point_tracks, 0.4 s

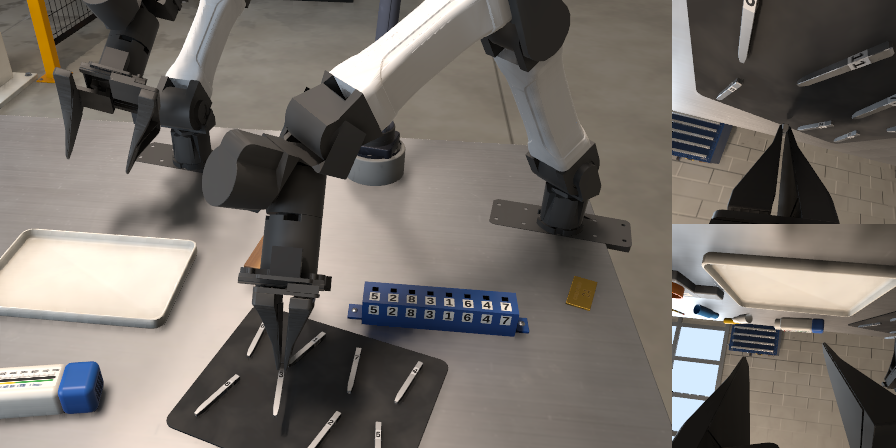R -314 -88 879, -19 93 -33, 96 24 14, 75. L -55 141 692, -9 99 -9, 100 9 -1, 5. Camera 561, 1 -82 -58
0: (125.0, 79.2, 0.918)
1: (62.5, 147.4, 0.872)
2: (134.8, 165.6, 0.885)
10: (293.4, 243.7, 0.704)
11: (293.8, 358.9, 0.692)
12: (270.3, 356.6, 0.692)

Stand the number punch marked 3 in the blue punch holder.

0: (125.0, 79.2, 0.918)
1: (62.5, 147.4, 0.872)
2: (134.7, 165.6, 0.885)
10: (338.2, 193.3, 0.662)
11: (330.3, 307.7, 0.687)
12: (312.2, 307.3, 0.679)
